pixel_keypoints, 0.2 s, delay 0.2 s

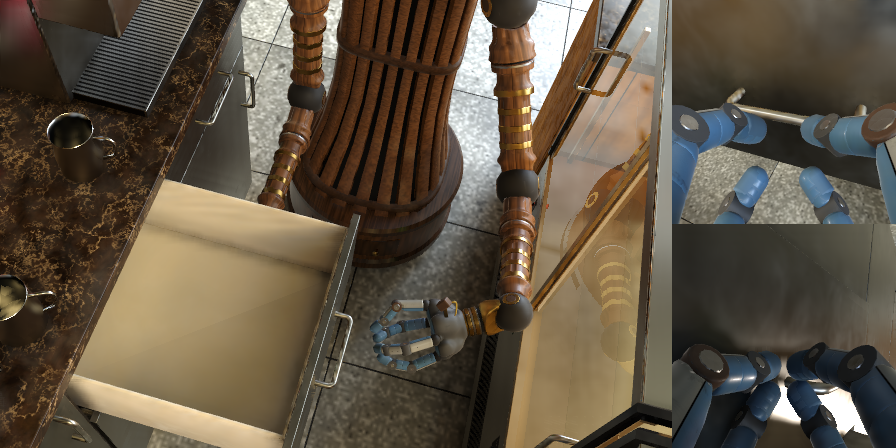R -400 191 1937, -74 67 1, 33 38 -86, 14, tips 0 -17 179, 17 0 178, 0 17 179, -18 0 179. L 96 250 1574, -97 23 7, -24 -95 -18, 44, tips 0 32 179, 32 0 179, 0 -32 179, -32 0 179. Camera 2325, 6 -49 -87

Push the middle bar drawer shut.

R378560500343601502346612499i500500500m500500500r496499501 L599656500541656500548693500i500500500m500500500r500500500
